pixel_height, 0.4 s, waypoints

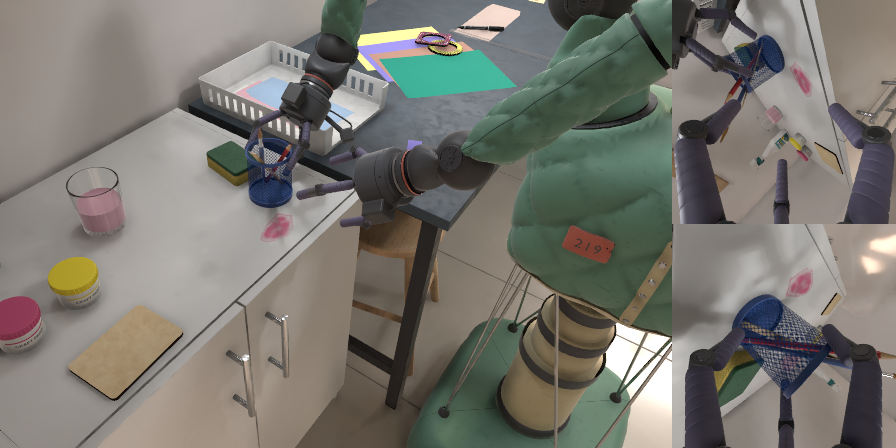R -84 594 808, -44 60 -67, 56 -40 -73, 93. L 7 543 665, -72 57 39, 50 82 -27, 102. Camera 656, 3 67 74, 100 -5 0

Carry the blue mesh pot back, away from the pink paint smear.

R251139114500500500494 L323193114
